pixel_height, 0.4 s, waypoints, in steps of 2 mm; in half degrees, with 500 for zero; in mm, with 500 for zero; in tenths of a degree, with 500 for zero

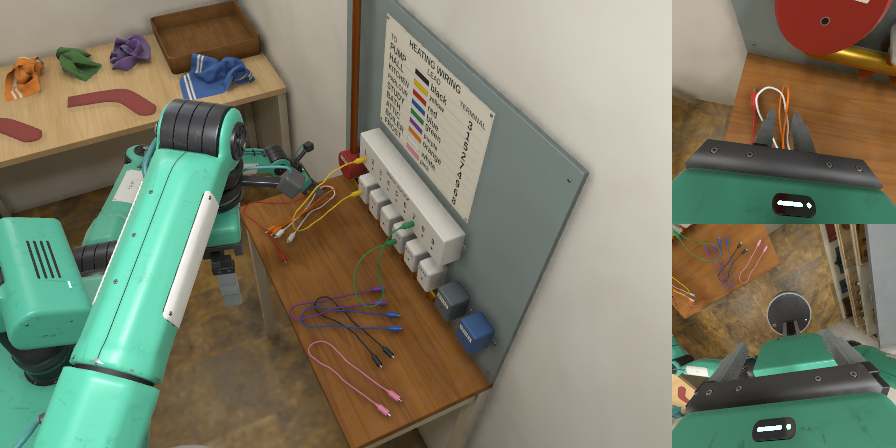R -143 577 455, 0 100 0, 16 0 -99, 110. L -66 1234 1263, 54 79 27, 44 0 -90, 24. Base. Camera 2110, 0 74 67, 100 1 0

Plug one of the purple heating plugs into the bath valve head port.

R230259767500500500500 L321195421501493499500 B500500500
